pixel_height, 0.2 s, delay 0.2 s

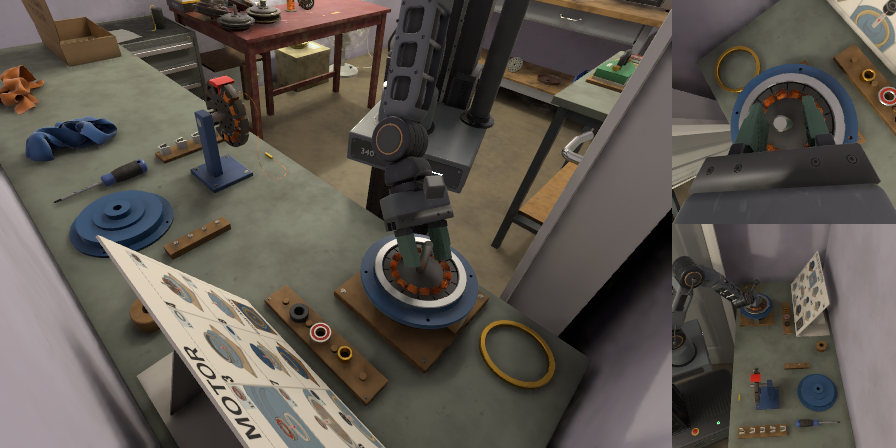R 166 426 391, 25 66 -71, -95 1 -32, 44. Base. Camera 547, 4 68 73, 100 -5 0

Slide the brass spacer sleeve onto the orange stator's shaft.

R423237180499498501491 B500500500
